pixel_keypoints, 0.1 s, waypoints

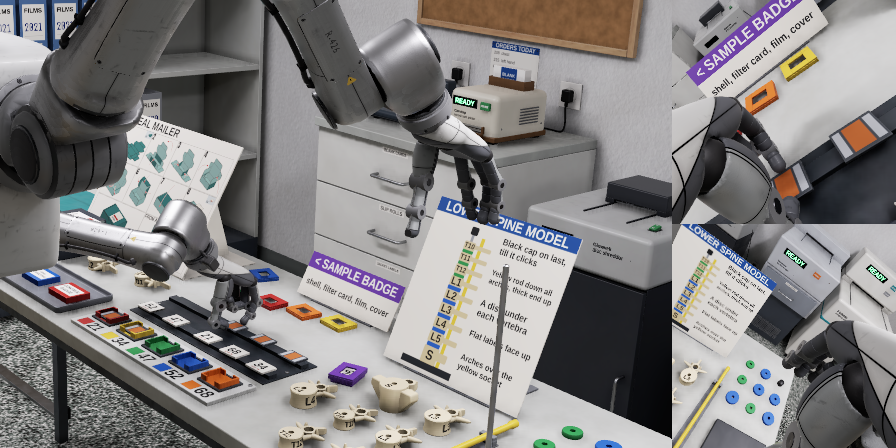R 134 -7 1364, -5 96 29, 77 -15 63, 104, tips 9 -10 133, 25 112 135, 7 113 135, -11 113 131. L -187 186 2005, -5 96 29, -74 16 -65, 14, tips 16 -29 122, 18 -72 124, 7 -47 80, -11 -43 71. Base. Camera 782, 5 -96 -29

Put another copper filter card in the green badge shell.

R614349500570501500640480500 L398551499393645501402641496t501494499i500505498m500500495r500500495 B500500500
